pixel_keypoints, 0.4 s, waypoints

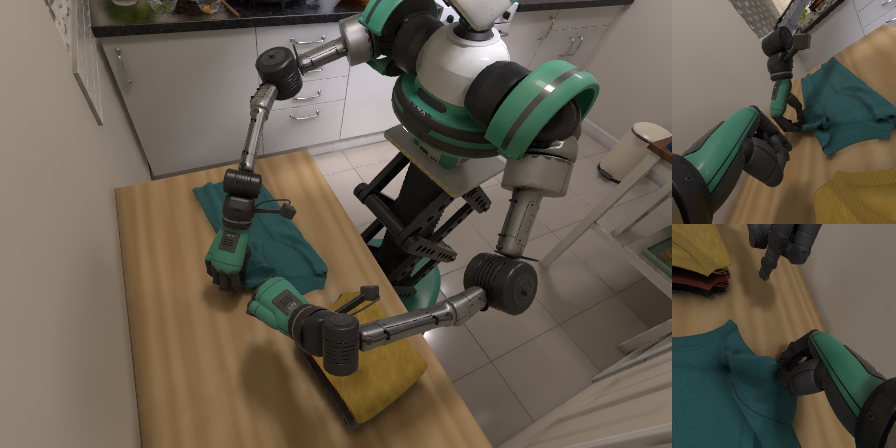R -213 124 762, -8 64 77, -25 73 -63, 0, tips 17 45 121, 21 59 125, 4 58 125, -12 54 122, -27 56 110. L -119 154 647, -36 40 84, 64 76 -10, 0, tips 21 -45 80, 17 -48 124, 6 -44 75, -10 -40 66, -22 -39 59. Base. Camera 1485, 11 -64 -76

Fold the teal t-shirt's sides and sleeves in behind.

R391532475403573480398585480t502522488i498481492m501492496r500499500l500500500 L451597501t500500500i500499501m500500500r500500500l500499500 B500500500
